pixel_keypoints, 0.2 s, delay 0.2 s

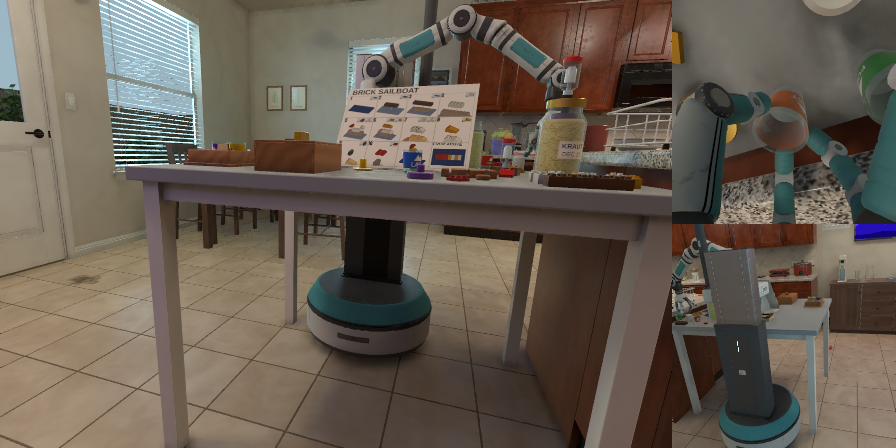R 746 -239 1192, -9 99 9, 99 10 -14, 43, tips 0 -31 147, 112 -36 130, 16 22 148, -17 24 148, -108 -35 133. Base. Camera 888, 3 -98 -21

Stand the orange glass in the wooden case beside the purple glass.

R716344500703396499717398501t500509496i494502505m496495497r506492496l502500501 B500500500
